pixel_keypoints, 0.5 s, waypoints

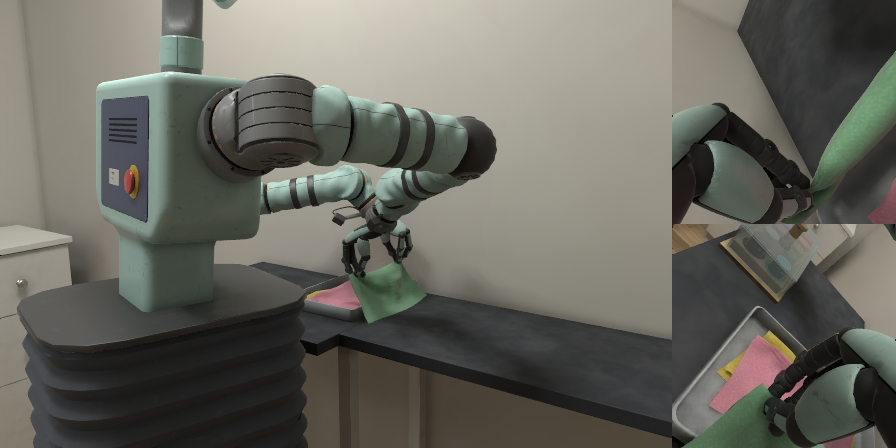R 45 103 1295, 2 98 17, -73 -11 67, 0, tips 15 40 100, 18 50 104, 4 32 102. L 146 77 1422, 22 89 40, -81 -6 59, 0, tips 12 -29 105, 17 -39 104, 3 -37 104. Base. Camera 429, -2 -98 -18

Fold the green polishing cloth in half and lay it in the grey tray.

R505495522509579523502576522t500503498i500494498m500501500 L539485523545554521551555521t502483494i498511494m501503498
